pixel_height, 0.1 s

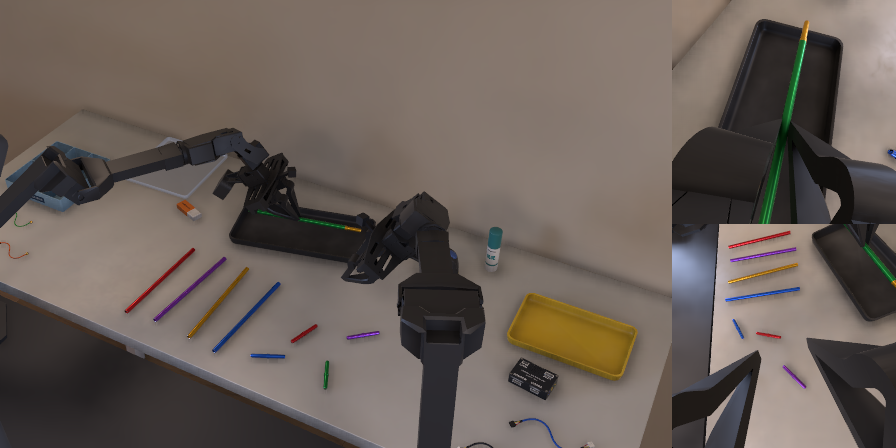R 23 993 1057, -55 81 22, 39 1 92, 45. L -92 1090 1316, 53 84 -9, -25 6 -97, 8. Camera 1144, 0 65 76, 100 1 0

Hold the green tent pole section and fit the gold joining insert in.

R353268151500500500499 L293214054500500500495
